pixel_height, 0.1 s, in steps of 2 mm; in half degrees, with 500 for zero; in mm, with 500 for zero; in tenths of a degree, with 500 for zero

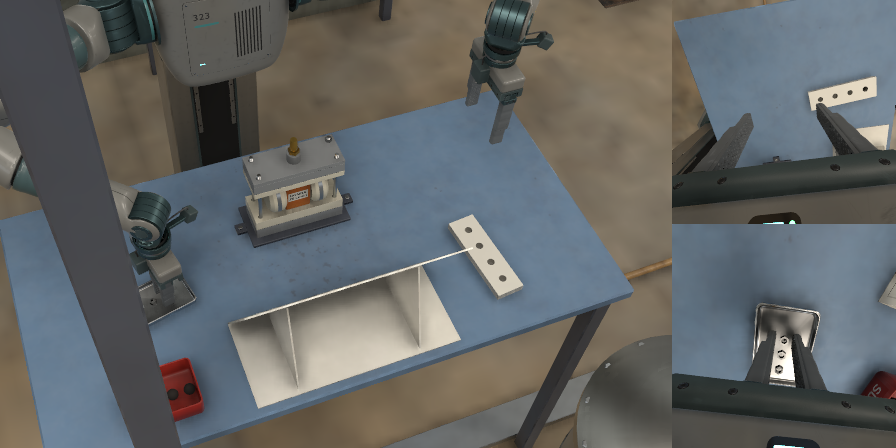R -291 1524 936, -1 100 0, 55 1 -83, 25. L 343 1301 1224, 0 100 0, 36 0 -93, 98. Base. Camera 2420, 3 81 59, 100 -3 0

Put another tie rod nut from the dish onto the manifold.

R163292448500500500482 L483117560 B500500500
